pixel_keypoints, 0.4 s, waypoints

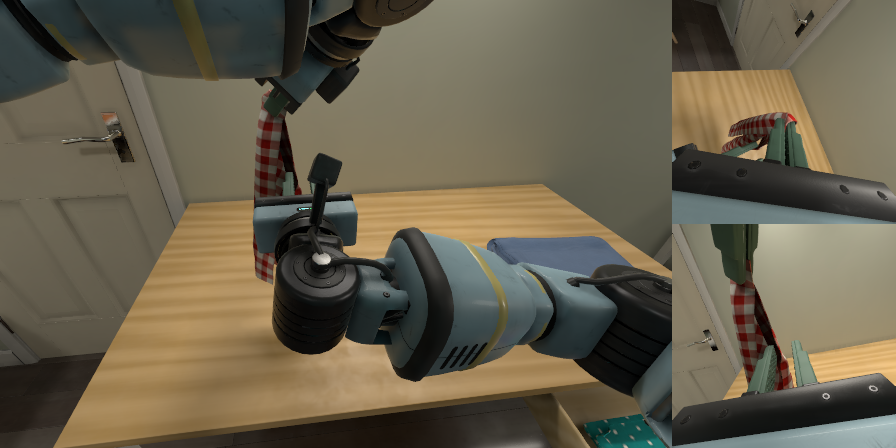R -48 -60 427, -14 -59 79, 99 -8 12, 22. L -73 -150 376, -52 17 84, 46 -77 44, 2. Base. Head 0 34. Camera 1301, 0 -83 -56

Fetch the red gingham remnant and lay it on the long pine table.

R471493574 L488218501444312498437324503 B500500500 E499500
